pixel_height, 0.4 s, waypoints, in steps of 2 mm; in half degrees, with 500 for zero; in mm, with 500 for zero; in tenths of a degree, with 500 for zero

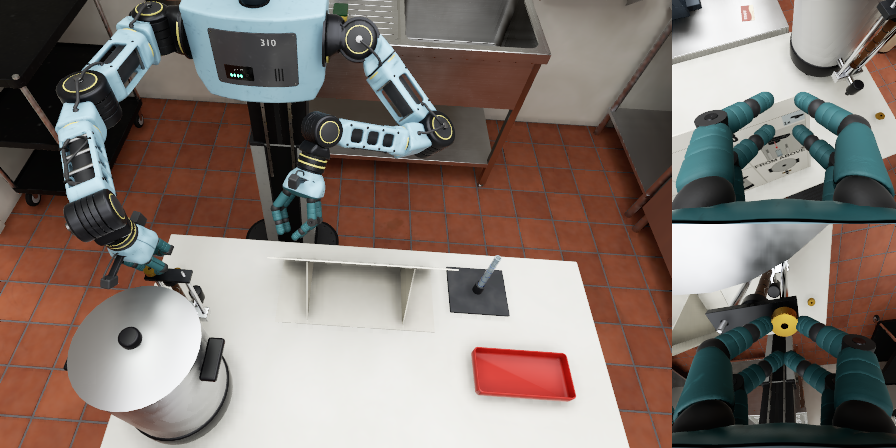R -349 782 445, 4 98 20, -98 0 22, 18, tips 19 -16 130, 19 18 131, -19 6 127, -19 -6 127. L -74 784 524, -28 70 -65, -92 0 39, 17, tips 19 17 131, 19 -17 131, -19 -17 131, -19 17 131. Base. Camera 1984, 2 82 57, 100 -3 0

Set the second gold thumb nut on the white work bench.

R144260602500398500484t500530481i500454465m500469474r500531474 L291229600500500500501t500500500i500500500m500500500r500500500
